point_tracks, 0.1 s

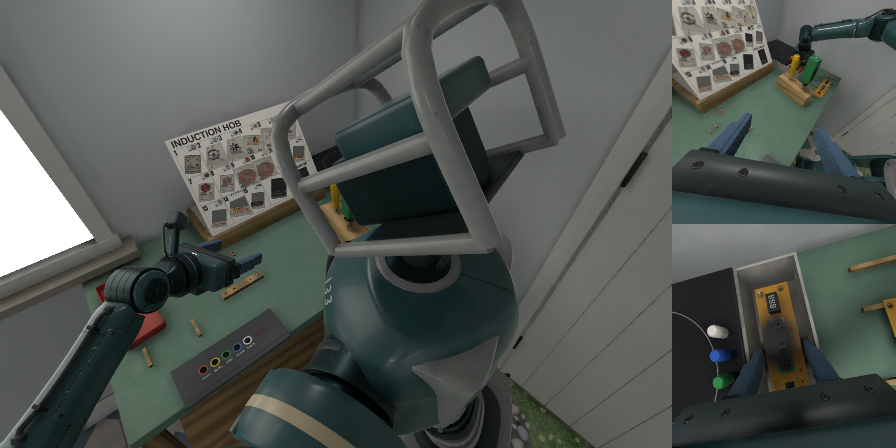R 156 -151 1200, 41 43 81, 63 50 -59, 55. L -197 56 643, 36 -17 92, 92 24 -32, 86. Base. Camera 1488, -3 -74 -67
0: (366.7, 162.8, 1.103)
1: (370.5, 177.4, 1.222)
2: (384.9, 186.2, 1.178)
10: (187.2, 269.4, 0.533)
11: (257.4, 258.8, 0.626)
12: (212.9, 244.2, 0.660)
base: (0.000, 0.000, 0.000)

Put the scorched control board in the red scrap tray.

0: (366.7, 162.7, 1.103)
1: (372.0, 178.2, 1.217)
2: (383.3, 185.1, 1.182)
10: (187.2, 269.5, 0.533)
11: (257.4, 258.9, 0.626)
12: (212.9, 244.3, 0.660)
